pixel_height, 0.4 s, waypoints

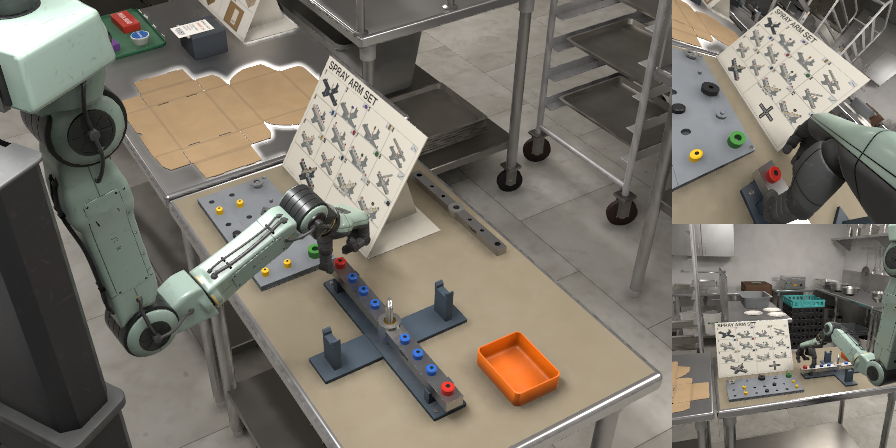R -38 1187 1392, 4 100 6, 55 -7 83, 44, tips 23 16 145, 23 102 149, 7 56 118, -13 48 79. Base. Camera 1265, -3 62 78, 100 4 0

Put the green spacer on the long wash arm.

R341255078501501500571t497471503i508524500m501569531r500500500 B500500500
